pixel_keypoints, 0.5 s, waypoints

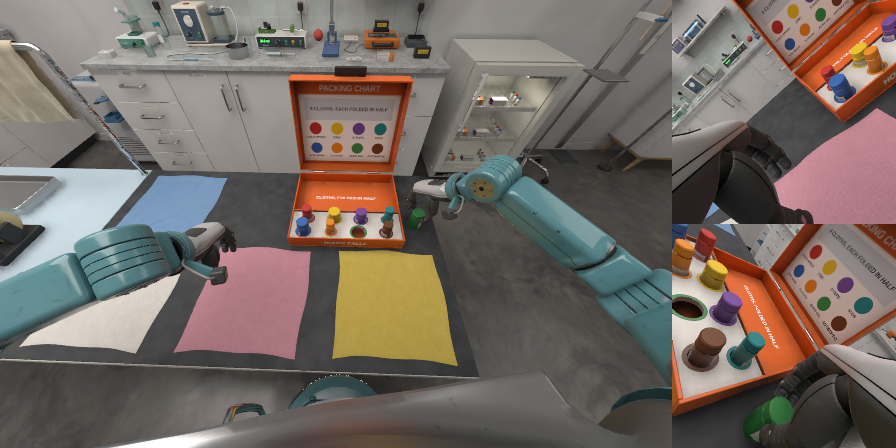R 225 -28 618, 0 62 79, -49 -69 54, 27, tips 15 24 124, 21 66 126, 4 67 125. L -233 78 475, 0 61 79, 7 79 -61, 50, tips 15 -14 124, 21 -79 125, 4 -79 125. Base. Head -8 52. Camera 525, 0 -62 -79

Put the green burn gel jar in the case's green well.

R595429487585486495577474482t501512497i499492498m500496499 L363502500385578496395530504t500499500i499500500m500500500 B500501500
